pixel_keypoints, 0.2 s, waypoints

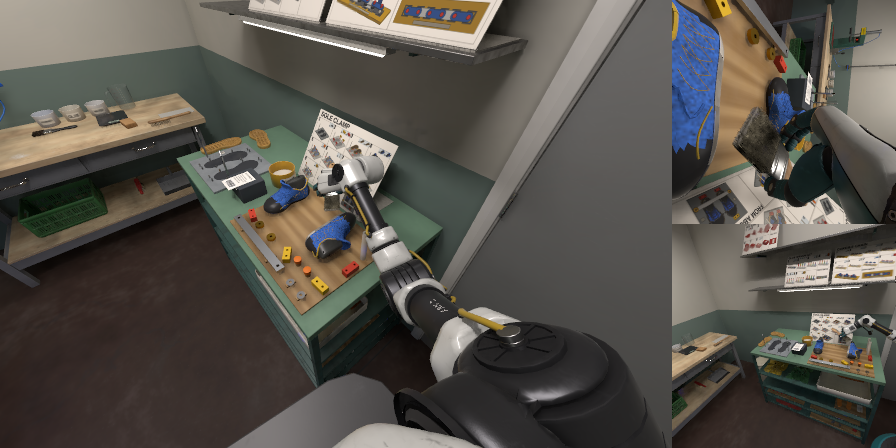R -16 -110 846, 4 6 100, -100 3 4, 43, tips 16 15 124, 24 75 126, 6 72 125, -10 43 56, -22 42 51. Base. Head -30 45. Camera 670, 0 -70 -71

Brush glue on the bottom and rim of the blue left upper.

R492440503502451503487452503t503530493i498482496m500487496r500499500l501500500 B500500500 E501500
